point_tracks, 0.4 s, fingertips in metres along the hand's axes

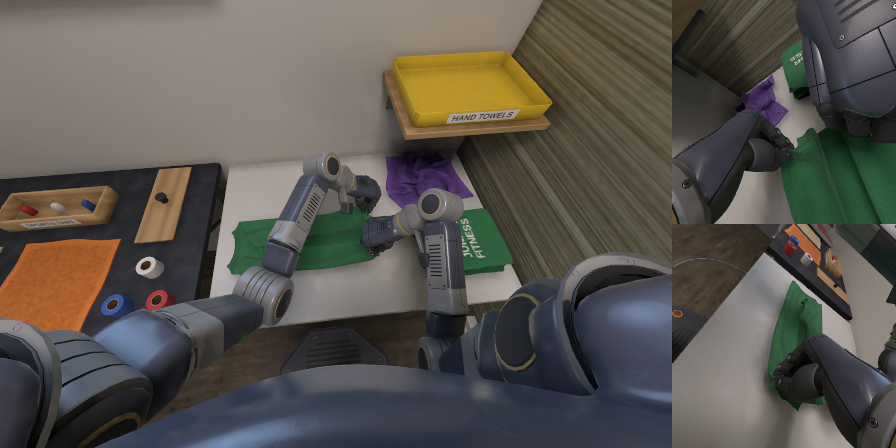R 107 74 668, 5 49 87, -100 -3 8, 0, tips 13 39 124, 22 50 125, 2 51 126, -12 47 121, -28 49 109. L 91 -46 738, 5 49 87, -96 27 -9, 0, tips 14 -41 125, 22 -54 127, 1 -53 126, -13 -47 122, -28 -49 109. Base. Head -6 60. Camera 1497, 0 -50 -87
0: (378.1, 229.9, 0.564)
1: (377.1, 250.0, 0.668)
2: (369.9, 249.7, 0.669)
3 thumb: (0.013, 0.039, 0.124)
4 index: (0.022, 0.050, 0.125)
5 middle: (0.002, 0.051, 0.126)
6 ring: (-0.012, 0.047, 0.121)
7 little: (-0.028, 0.049, 0.109)
10: (367.4, 183.1, 0.634)
11: (361.7, 208.8, 0.737)
12: (367.9, 207.1, 0.739)
13 thumb: (0.014, -0.041, 0.125)
14 index: (0.022, -0.054, 0.127)
15 middle: (0.001, -0.053, 0.126)
16 ring: (-0.013, -0.047, 0.122)
17 little: (-0.028, -0.049, 0.109)
base: (0.000, 0.000, 0.000)
head: (-0.106, 1.048)

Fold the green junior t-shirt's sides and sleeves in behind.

0: (367.1, 221.1, 0.526)
1: (369.9, 243.8, 0.629)
2: (362.2, 243.7, 0.631)
3 thumb: (0.021, 0.082, 0.098)
4 index: (0.017, 0.023, 0.111)
5 middle: (0.005, 0.038, 0.118)
7 little: (-0.028, 0.050, 0.109)
10: (357.3, 172.7, 0.596)
11: (354.4, 201.3, 0.700)
12: (361.0, 199.4, 0.701)
13 thumb: (0.021, -0.087, 0.096)
14 index: (0.018, -0.024, 0.112)
15 middle: (0.005, -0.039, 0.118)
16 ring: (-0.013, -0.048, 0.122)
